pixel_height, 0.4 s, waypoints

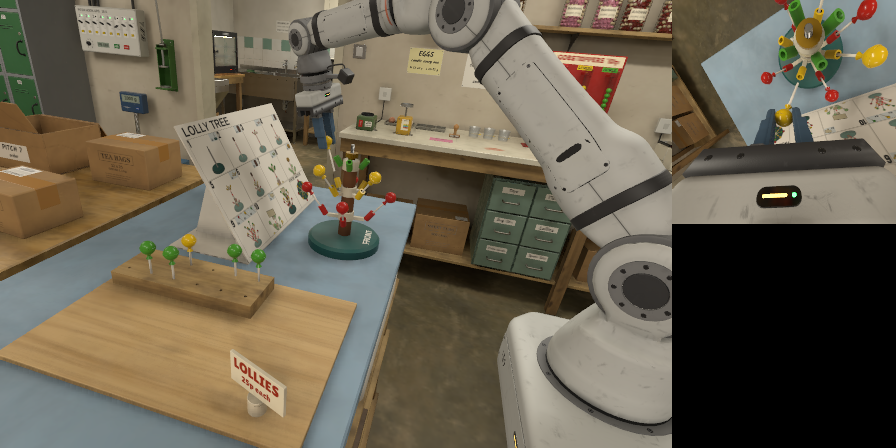R -6 200 895, 23 97 7, -57 19 -80, 23. Base. Camera 421, 3 42 91, 100 -8 0

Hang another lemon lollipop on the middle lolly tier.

R327148206500499499477 B500500500
